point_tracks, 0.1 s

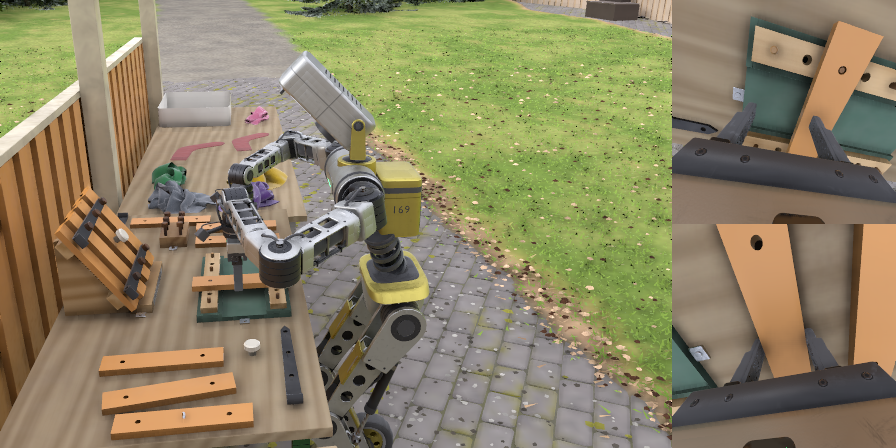R -289 43 2052, -1 93 37, -14 -37 92, 55. L -246 137 1646, -1 93 37, -17 -37 91, 75. Base. Camera 818, 1 -93 -37
0: (241.4, 200.8, 2.008)
1: (243.1, 241.5, 2.018)
2: (242.9, 232.3, 2.087)
10: (235.0, 233.5, 1.601)
11: (236.5, 269.3, 1.689)
12: (237.7, 286.0, 1.602)
base: (0.000, 0.000, 0.000)

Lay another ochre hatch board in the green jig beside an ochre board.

0: (241.5, 198.4, 2.001)
1: (243.2, 238.6, 2.016)
2: (243.0, 230.6, 2.076)
10: (225.4, 242.2, 1.553)
11: (226.9, 278.9, 1.640)
12: (228.3, 296.4, 1.554)
